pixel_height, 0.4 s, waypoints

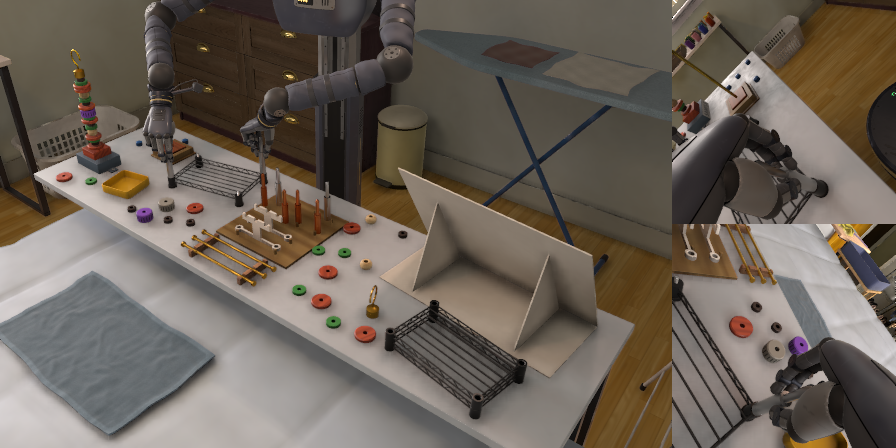R -466 883 1621, 0 100 0, 1 0 -100, 10, tips 13 35 124, 23 58 125, 6 61 125, -10 42 59, -21 41 53. L -205 883 1642, 0 100 0, 67 0 -74, 8, tips 17 -36 124, 23 -58 124, 5 -59 125, -10 -41 57, -22 -41 52. Base. Camera 982, 0 57 82, 100 0 0

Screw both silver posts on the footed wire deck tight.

R168155099500567500490t504511497i500497499m499494499r500501499l500500499 L261152100500564500492t496488496i499503499m500507497r499499499l500499499 B500500500
